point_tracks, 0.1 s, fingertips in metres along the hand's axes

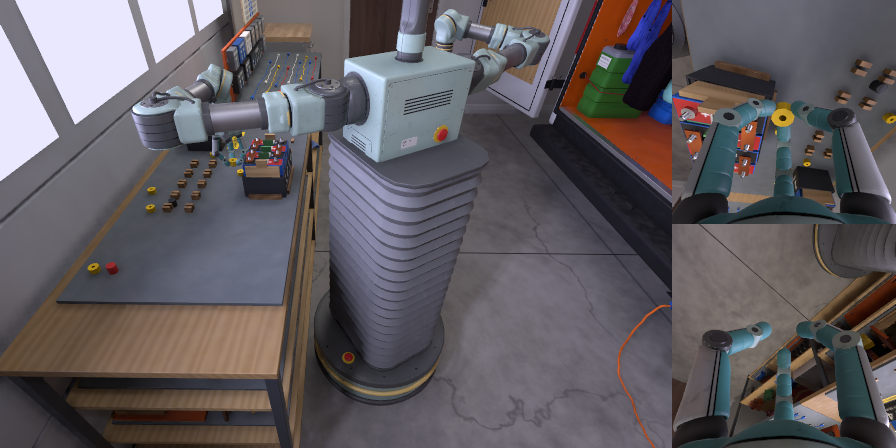R 388 -508 1397, -1 77 64, -98 11 -15, 34, tips 0 -25 146, 22 12 147, -22 12 147. L -324 -200 1123, -1 77 64, -71 44 -55, 21, tips 0 18 146, 17 -10 147, -16 -10 146. Base. Camera 729, 1 -77 -64
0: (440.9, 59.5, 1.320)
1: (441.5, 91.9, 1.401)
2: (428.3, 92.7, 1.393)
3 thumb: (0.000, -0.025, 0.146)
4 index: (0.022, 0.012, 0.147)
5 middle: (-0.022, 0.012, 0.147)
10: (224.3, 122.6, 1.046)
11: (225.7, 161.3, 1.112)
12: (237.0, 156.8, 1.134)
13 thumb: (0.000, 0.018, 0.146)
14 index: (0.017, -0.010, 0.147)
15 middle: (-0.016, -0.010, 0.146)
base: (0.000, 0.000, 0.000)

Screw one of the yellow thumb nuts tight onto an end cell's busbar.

0: (441.0, 59.6, 1.320)
1: (441.6, 91.9, 1.401)
2: (428.3, 92.7, 1.393)
4 index: (0.022, 0.013, 0.147)
5 middle: (-0.022, 0.013, 0.147)
10: (237.2, 108.8, 1.061)
11: (240.8, 147.3, 1.129)
12: (246.0, 143.9, 1.147)
13 thumb: (0.000, 0.010, 0.143)
14 index: (0.006, -0.004, 0.141)
15 middle: (-0.006, -0.004, 0.141)
